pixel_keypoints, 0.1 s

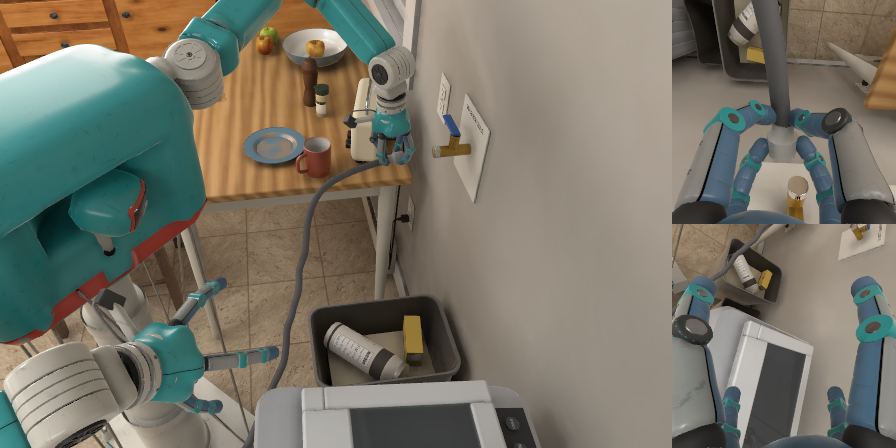R -142 144 640, 39 1 92, 92 3 -39, 126, tips 0 -73 123, 72 0 123, 0 72 123, -72 0 123. L 120 -149 1193, 6 72 70, -83 -35 43, 26, tips 0 14 123, 17 0 123, 0 -26 122, -22 0 122. Camera 1740, -1 -72 -69

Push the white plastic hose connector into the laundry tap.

R309716500 L563321520554385517566393523t500469474i458500460m500543468r541500467
